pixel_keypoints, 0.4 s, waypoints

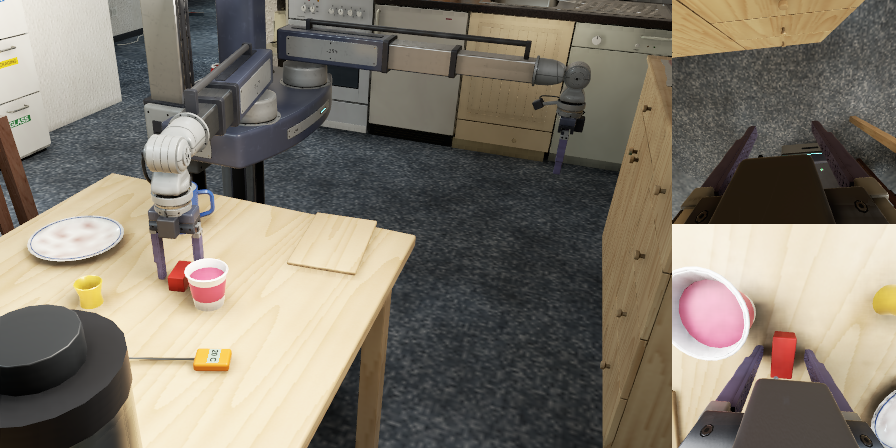R -288 92 1139, -3 88 48, -99 -9 10, 60. L 599 -164 1656, -3 88 48, -36 44 -82, 80. Camera 1401, 3 -88 -48

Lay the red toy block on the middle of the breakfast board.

R340489498364577499328572498 L729345500
